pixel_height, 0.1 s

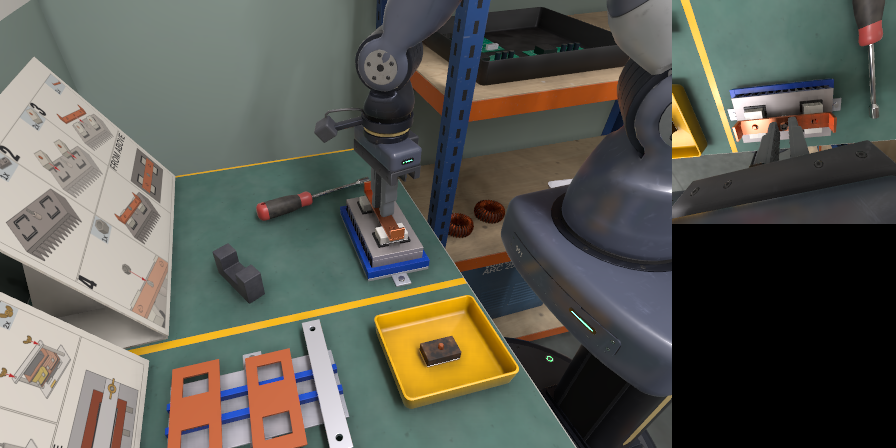R 60 395 523, 0 100 0, -42 0 91, 15. Base. Camera 471, -2 64 77, 100 3 0

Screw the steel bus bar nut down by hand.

R382203076500446500500 B500500500
